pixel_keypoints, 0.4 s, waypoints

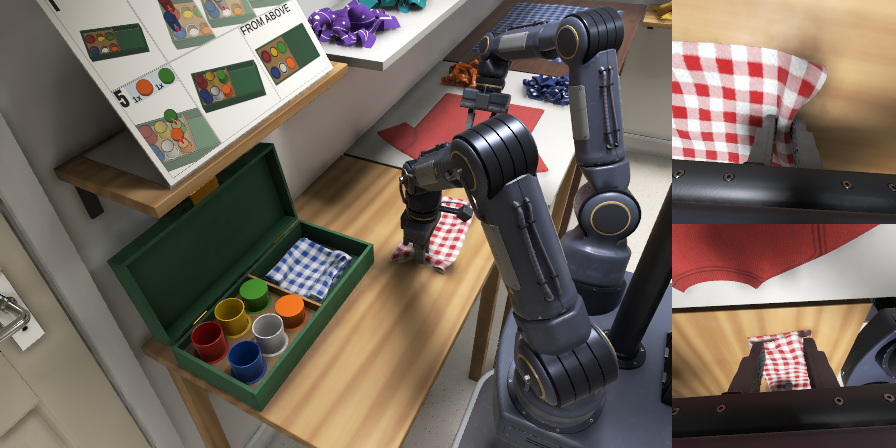R 360 -216 1290, -14 95 29, 87 26 -41, 38. L 194 68 1135, 10 74 67, -45 64 -63, 17. Base. Camera 802, -8 -77 -64

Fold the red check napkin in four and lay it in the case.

R650301500628369500650376500 L586485503583550506587537502 B500500500
